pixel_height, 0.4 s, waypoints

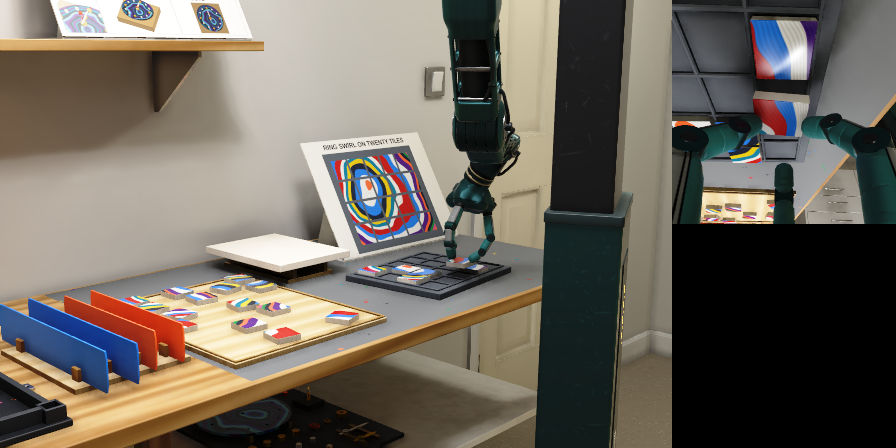R 259 413 1787, -21 94 -27, 39 -17 -90, 46, tips 0 -31 153, 23 13 152, -32 18 152. Base. Camera 479, 0 19 98, 100 0 0

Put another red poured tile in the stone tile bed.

R460260050503495505485t500509497i488493496m500500500 B500500500
